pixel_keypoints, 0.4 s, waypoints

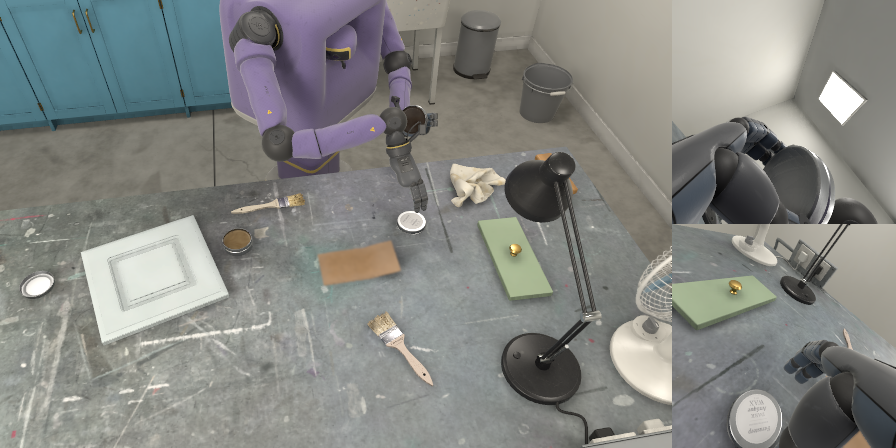R 203 -85 1462, 9 58 81, 29 76 -58, 83, tips 17 -16 101, 26 97 103, 7 97 103. L 214 -285 1505, -39 19 -90, -92 -5 39, 69, tips 17 0 106, 26 -84 107, 7 -84 107. Camera 2010, -1 -69 -73

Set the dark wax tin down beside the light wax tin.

R562372471563372474578420493t500501500i500500500m500500500 L587343500564345498589344502t505445487i500542490m500524498
